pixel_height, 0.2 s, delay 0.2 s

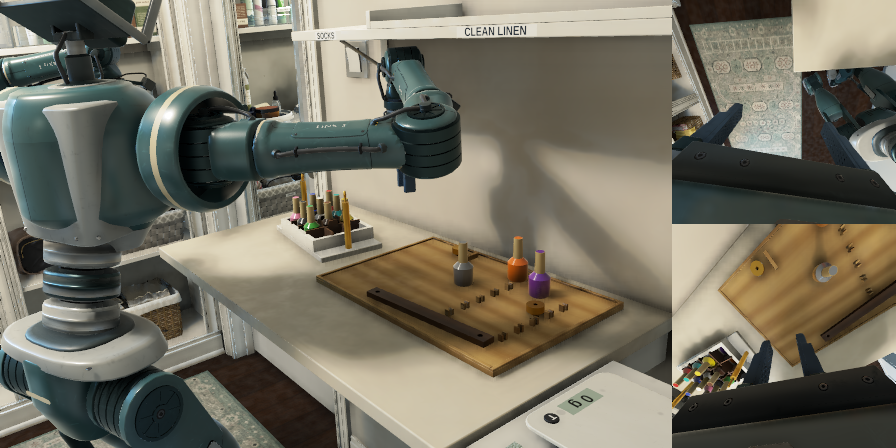R 106 304 1118, -1 100 1, 16 1 -99, 34. L -494 252 1370, 0 100 0, 30 0 -95, 110. Base. Camera 483, -2 32 95, 100 8 0

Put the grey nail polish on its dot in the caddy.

R448202153498501499500 L119149231
